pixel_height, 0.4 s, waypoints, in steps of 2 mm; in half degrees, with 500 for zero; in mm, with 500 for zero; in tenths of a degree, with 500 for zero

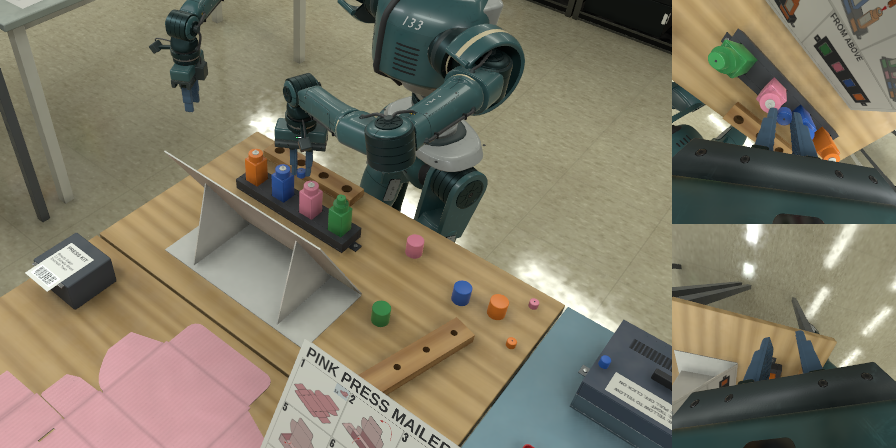R -314 1039 1477, 1 100 -1, 19 1 98, 33. L -35 1043 1238, 1 100 -2, -99 1 11, 20. Base. Camera 2050, 3 70 71, 100 -4 0

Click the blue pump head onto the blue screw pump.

R191101506 L282153502500500501480 B500500500
